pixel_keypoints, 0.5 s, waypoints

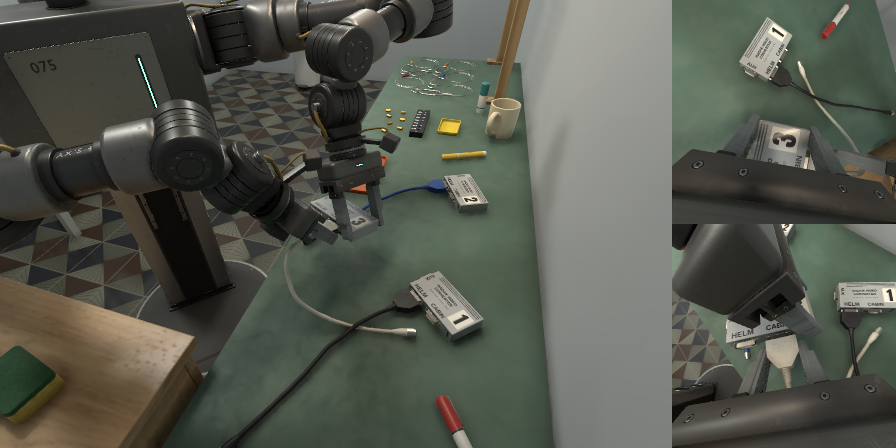R -26 11 651, 50 34 79, 65 46 -61, 39. L 47 3 657, 22 95 23, -75 31 -58, 65. Camera 554, -4 -75 -66

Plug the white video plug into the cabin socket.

R441472496480507479487514515 L512400501510511507541491496
